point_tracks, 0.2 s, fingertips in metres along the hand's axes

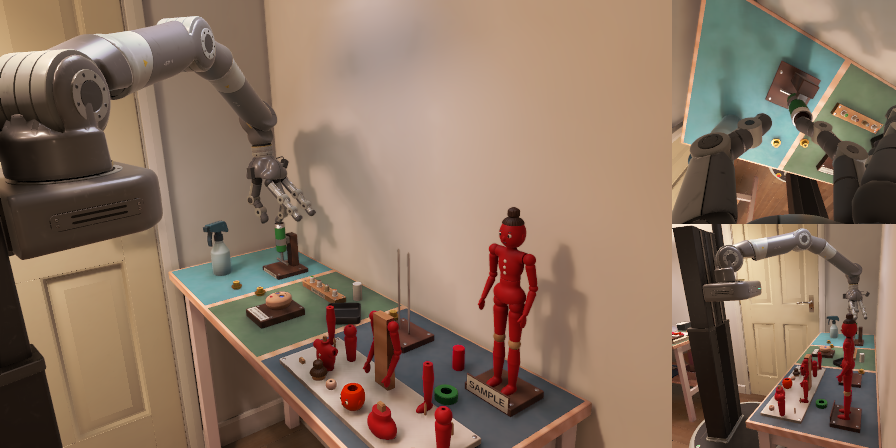R -187 -23 1470, 10 96 25, 82 6 -57, 31, tips 0 -28 176, 30 124 157, 0 25 177, -30 125 157. Base. Camera 1243, -5 -96 -28
0: (264.7, 174.0, 1.440)
1: (263.8, 214.6, 1.485)
2: (276.9, 215.5, 1.456)
3 thumb: (0.000, -0.028, 0.176)
4 index: (0.030, 0.124, 0.157)
5 middle: (0.000, 0.025, 0.177)
6 ring: (-0.030, 0.125, 0.157)
base: (0.000, 0.000, 0.000)

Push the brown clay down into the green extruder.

0: (265.7, 180.8, 1.445)
1: (264.1, 220.9, 1.490)
2: (277.6, 222.2, 1.461)
3 thumb: (0.000, -0.029, 0.176)
4 index: (0.030, 0.124, 0.158)
5 middle: (0.000, 0.027, 0.178)
6 ring: (-0.030, 0.124, 0.157)
